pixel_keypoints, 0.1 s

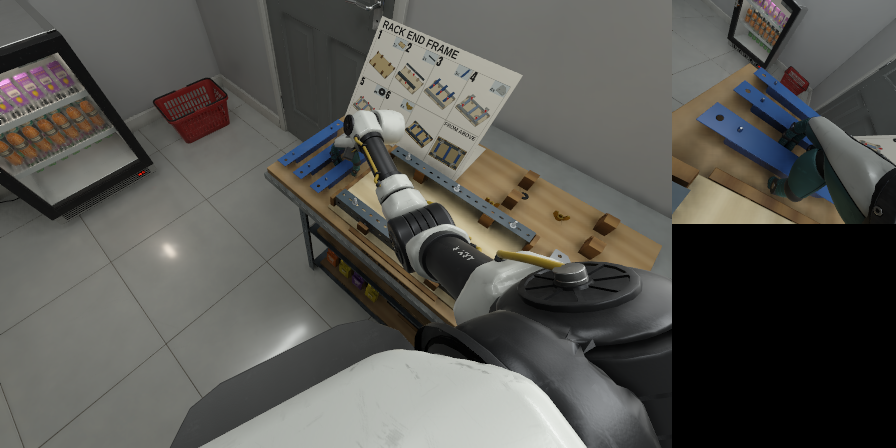R 29 -169 902, 0 54 84, -71 -60 38, 48, tips 15 15 125, 23 78 125, 6 78 125, -10 41 66, -22 39 60. Base. Head -26 57. Camera 709, 0 -54 -84

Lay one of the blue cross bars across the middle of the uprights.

R510365501515420504503406497t500512500i500488500m500488500r500500500l500500500 B500500500
